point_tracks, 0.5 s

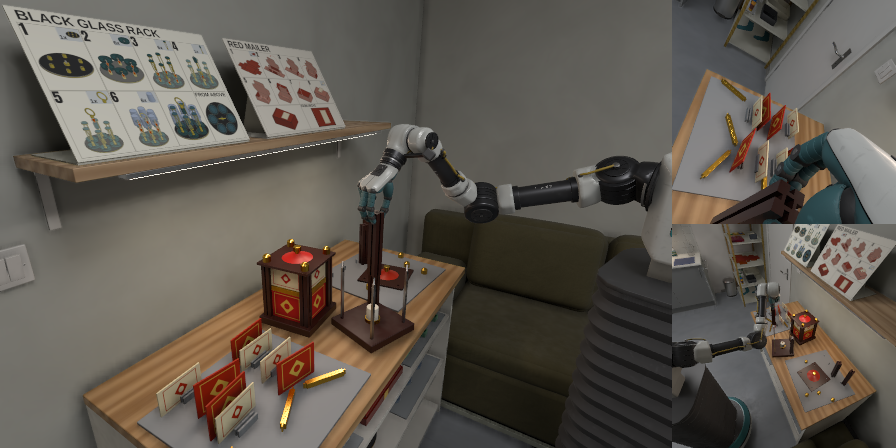R 107 -19 999, -1 94 34, -79 20 -58, 22, tips 15 29 124, 24 66 125, 7 66 125, -10 43 56, -22 42 51. Base. Camera 724, 0 -94 -33
0: (377.9, 171.1, 0.959)
1: (381.2, 214.4, 1.011)
2: (369.7, 217.4, 0.987)
3: (0.015, 0.029, 0.124)
4: (0.024, 0.066, 0.125)
5: (0.007, 0.066, 0.125)
6: (-0.010, 0.043, 0.056)
7: (-0.022, 0.042, 0.051)
base: (0.000, 0.000, 0.000)

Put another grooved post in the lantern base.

0: (377.9, 178.5, 0.967)
1: (379.2, 221.8, 1.014)
2: (371.7, 223.7, 0.998)
3: (0.018, 0.052, 0.116)
4: (0.022, 0.054, 0.122)
5: (0.006, 0.055, 0.121)
6: (-0.010, 0.042, 0.056)
7: (-0.021, 0.041, 0.052)
